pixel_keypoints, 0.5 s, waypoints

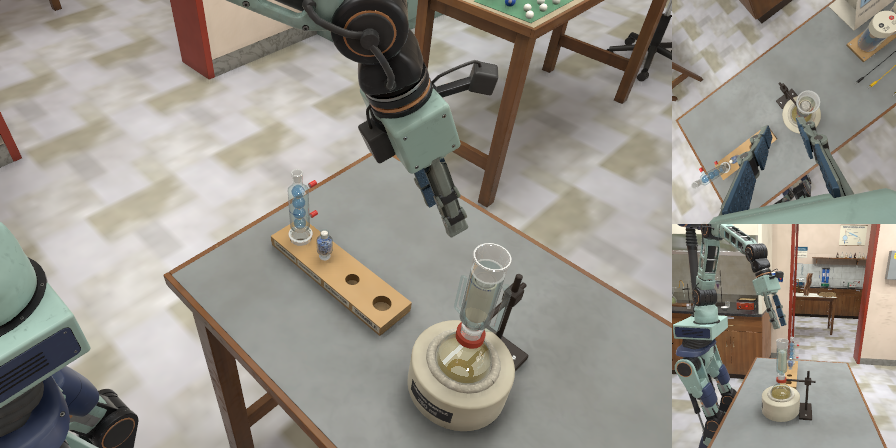R 130 -23 705, 36 57 74, 34 65 -68, 46. Camera 837, 0 -72 -70

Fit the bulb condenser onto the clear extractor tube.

R464316677480383659508417677
